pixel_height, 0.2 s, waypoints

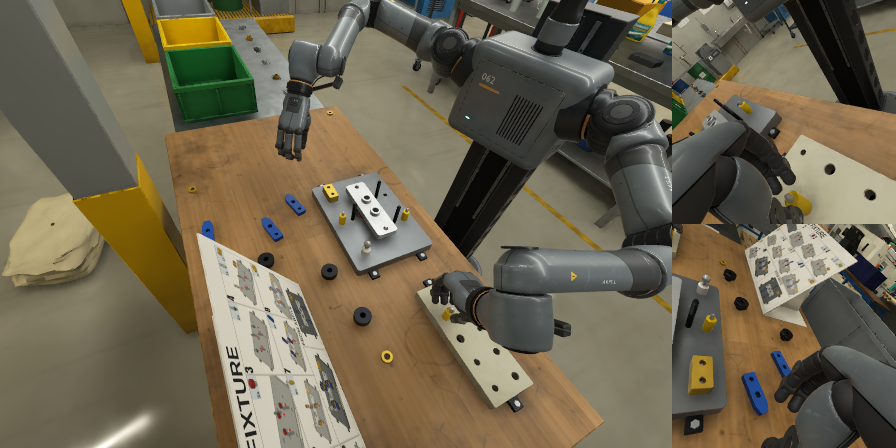R -65 496 675, 1 100 0, -27 0 -96, 36, tips 17 21 124, 26 73 125, 6 74 124, -15 74 121. L 279 560 262, -1 100 0, 5 0 -100, 21, tips 16 -28 123, 25 -65 125, 6 -66 124, -14 -66 121. Base. Camera 626, 5 76 64, 100 -7 0

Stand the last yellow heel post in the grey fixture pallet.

R291164115499518501501t500499500i500500500m500500500r500500500 L450310052500500500491t500495500i500505500m500504500r500506500 B500500500
